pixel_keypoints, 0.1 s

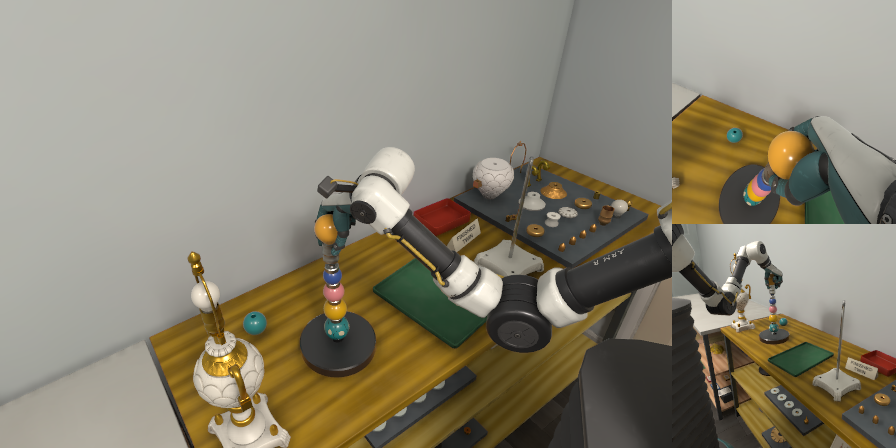R -11 40 893, -18 87 46, -48 -48 74, 25, tips 15 25 124, 24 64 125, 7 66 125, -10 40 59, -21 40 54. Base. Camera 855, -6 -81 -58

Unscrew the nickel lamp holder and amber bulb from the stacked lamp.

R499443510499532511487525491t502523493i498488496m499490496r500501499l500501498 B500500500
